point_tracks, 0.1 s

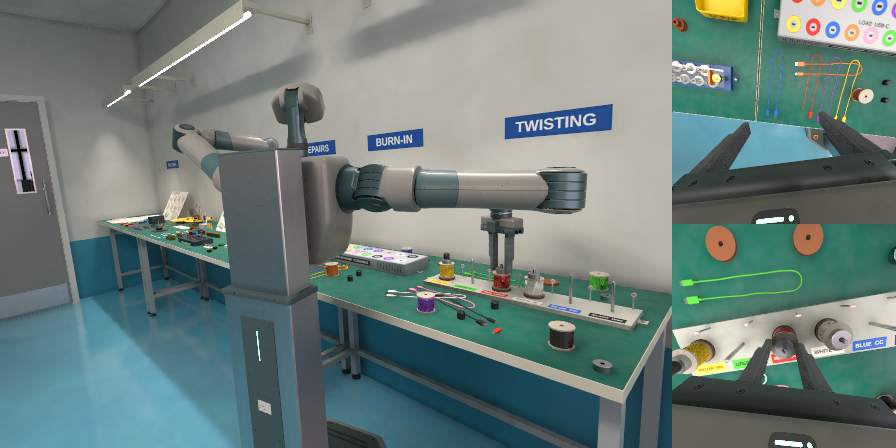R 531 141 1241, 7 99 16, 41 12 -90, 46. L -275 -83 1719, 6 99 16, 84 3 -53, 128. Base. Camera 456, -6 -99 -16
0: (500.2, 230.2, 1.222)
1: (492.2, 264.7, 1.271)
2: (508.6, 269.2, 1.211)
10: (270.9, 177.4, 1.701)
11: (286.3, 204.5, 1.680)
12: (261.0, 204.4, 1.759)
base: (0.000, 0.000, 0.000)

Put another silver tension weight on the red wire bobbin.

0: (500.3, 229.6, 1.222)
1: (492.2, 264.1, 1.270)
2: (508.6, 268.6, 1.211)
10: (271.0, 177.4, 1.701)
11: (286.3, 204.5, 1.680)
12: (261.0, 204.4, 1.759)
